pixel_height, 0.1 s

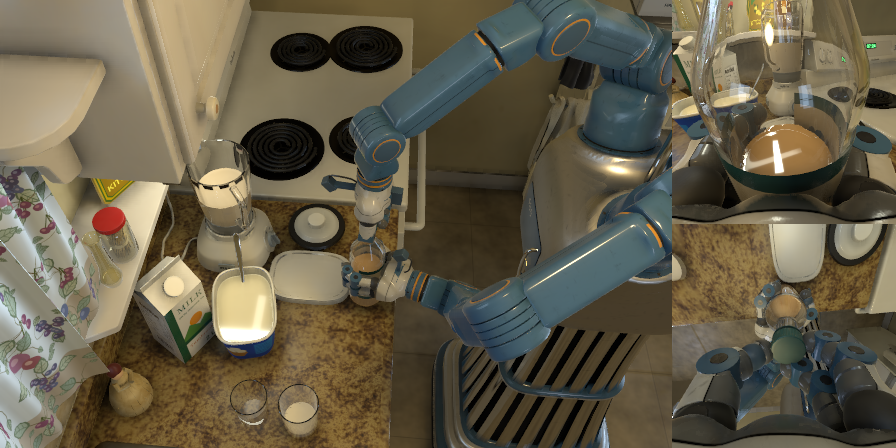R 57 910 705, 0 100 0, 24 0 97, 14, tips 0 -20 114, 12 26 118, -18 7 114. L 31 1063 718, -91 0 42, 42 0 91, 37, tips 0 35 115, 15 -25 117, -15 -25 117. Camera 1190, -1 79 61, 100 1 0

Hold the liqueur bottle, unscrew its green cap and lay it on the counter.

R371221281500480500486t500512494i505480490m505501501 L355262129500501500485t500488496i502514493m501514493
